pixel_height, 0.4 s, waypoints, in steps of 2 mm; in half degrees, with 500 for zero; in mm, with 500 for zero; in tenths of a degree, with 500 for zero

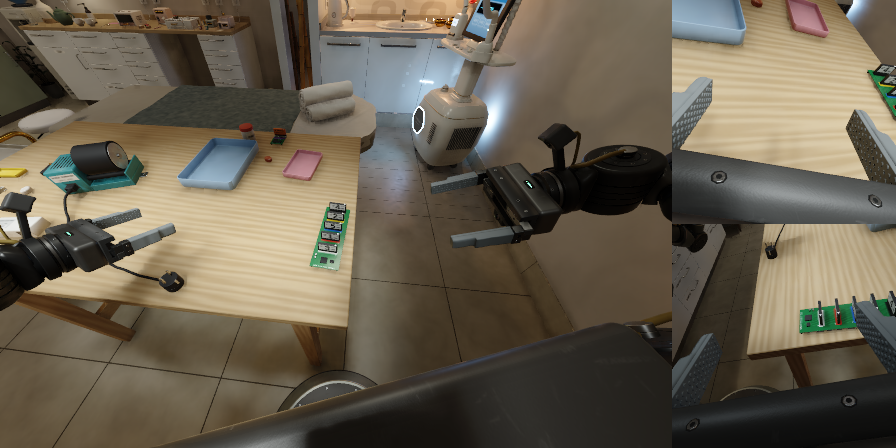R 182 263 251, -95 33 3, 4 2 100, 110. L -375 341 296, 46 35 82, 89 -12 -45, 110. Base. Camera 1333, 0 76 65, 100 0 0

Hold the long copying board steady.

R450212536501500500500 L147222497501500500500 B501500500
